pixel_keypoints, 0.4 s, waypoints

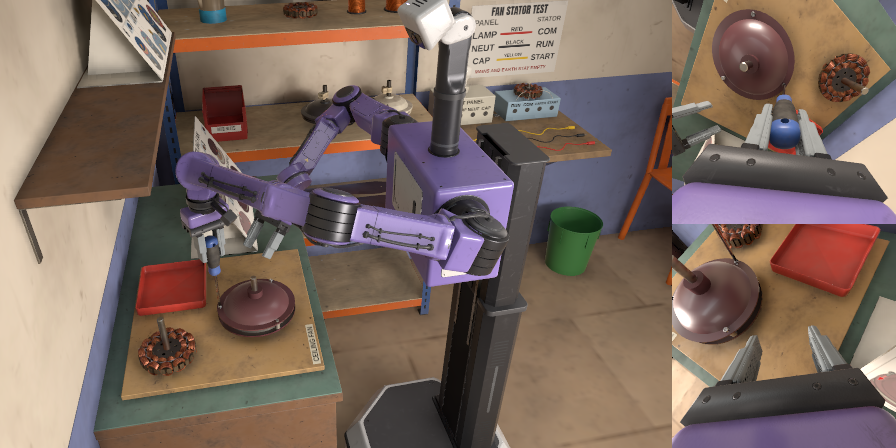R -209 65 1547, -46 89 -5, -75 -36 56, 66. L -284 64 1308, 0 83 56, -80 33 -50, 33. Base. Camera 988, -1 -84 -55

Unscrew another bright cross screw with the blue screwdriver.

R442476500 L367471497370538508379537488 B500500500
